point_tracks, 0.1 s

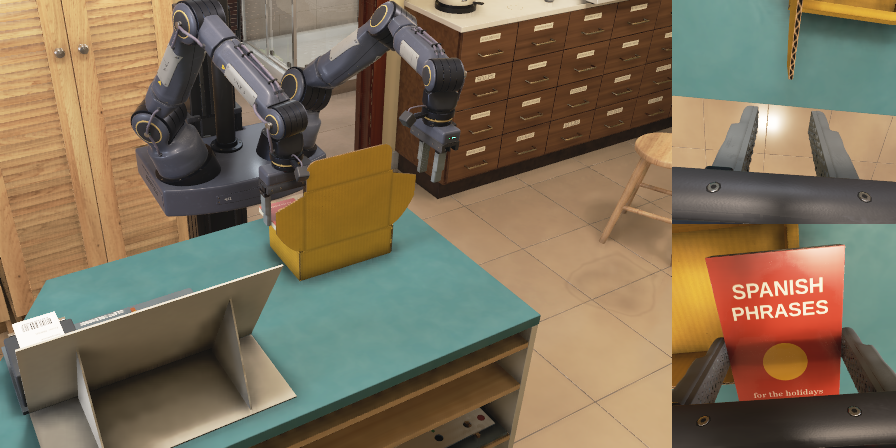R -105 -22 1666, -2 84 54, -87 25 -42, 84. L 205 -116 1689, -7 85 53, -52 -48 71, 39. Base. Camera 1884, 2 -84 -54
0: (285.7, 164.0, 1.601)
1: (307.8, 207.1, 1.688)
2: (264.5, 218.7, 1.644)
10: (435.7, 120.3, 1.626)
11: (420.2, 164.6, 1.710)
12: (436.6, 176.3, 1.668)
base: (0.000, 0.000, 0.000)

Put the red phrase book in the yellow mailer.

0: (306.0, 162.5, 1.620)
1: (325.5, 205.6, 1.705)
2: (286.7, 216.3, 1.665)
10: (435.4, 120.3, 1.626)
11: (420.0, 164.6, 1.710)
12: (436.3, 176.3, 1.668)
